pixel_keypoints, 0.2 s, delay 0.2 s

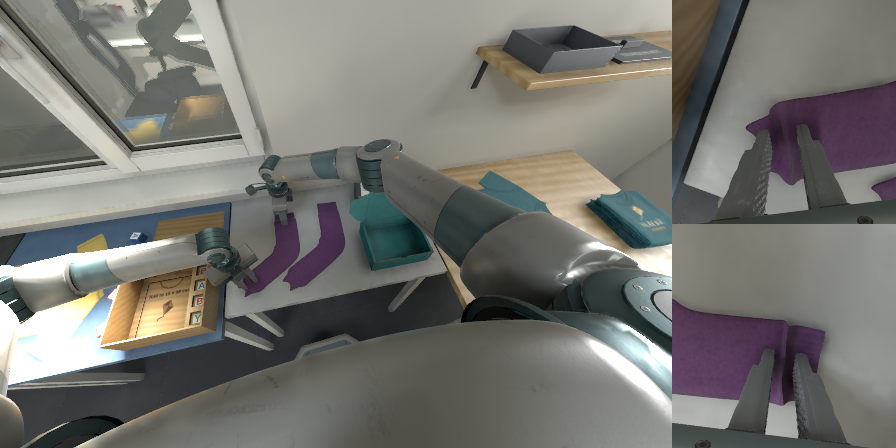R -206 -18 892, -7 56 82, -18 -82 54, 20. L -292 196 750, 0 56 83, 72 -58 39, 26. Base. Head -15 56. Camera 747, 0 -56 -83

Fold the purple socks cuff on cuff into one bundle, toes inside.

R444465502448498505447489498 L400565504417580501409590506 B500500500
